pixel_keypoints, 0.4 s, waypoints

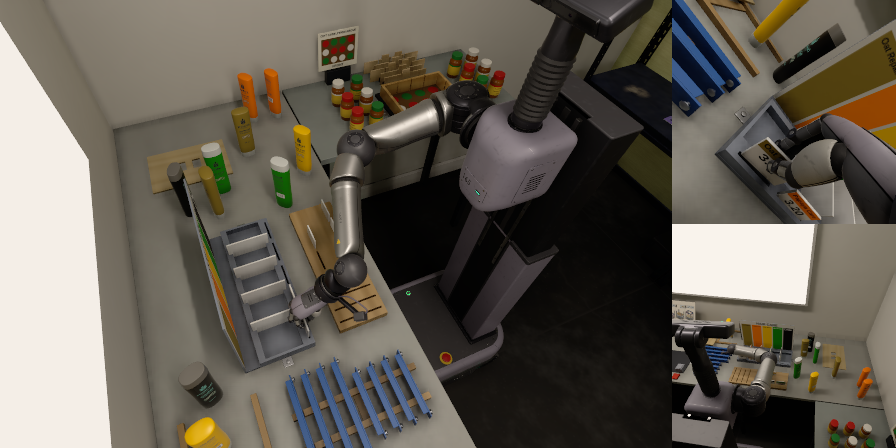R -74 228 967, -11 56 82, -93 24 -28, 0, tips 12 34 104, 20 44 105, 5 45 104, -8 36 47. Base. Camera 955, 1 -60 -80

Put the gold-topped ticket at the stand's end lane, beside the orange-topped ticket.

R471615504t505533480i494481490m499485490r500500500 B500500500
